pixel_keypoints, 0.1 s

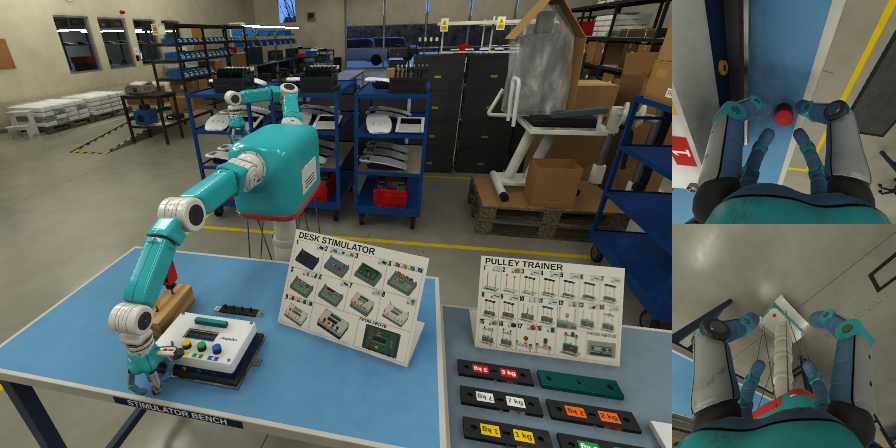R -499 -428 1916, 3 89 46, 97 8 -21, 72, tips 0 -43 123, 43 0 123, 0 43 123, -43 0 123. L -463 407 942, 2 89 45, 68 32 -66, 38, tips 0 26 123, 26 0 123, 0 -25 123, -25 0 124. Base. Camera 800, -2 -89 -45

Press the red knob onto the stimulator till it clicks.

R400340500396375499410376501t500500499i500500499m500501500r500500500 L308690507324753504315730509t500500500i500500501m500500499r500500499 B500500500
